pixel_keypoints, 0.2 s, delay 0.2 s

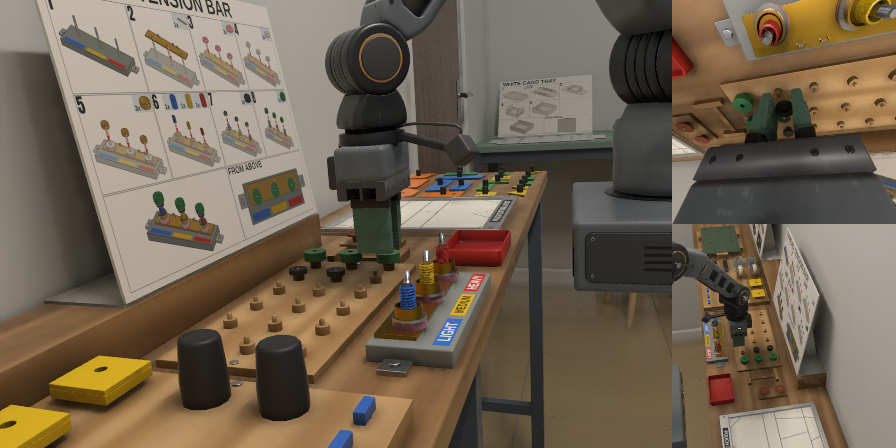R 47 16 674, 8 98 20, -36 21 -91, 21. Camera 202, -8 -98 -19

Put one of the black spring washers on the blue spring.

R546316364558501365550511372
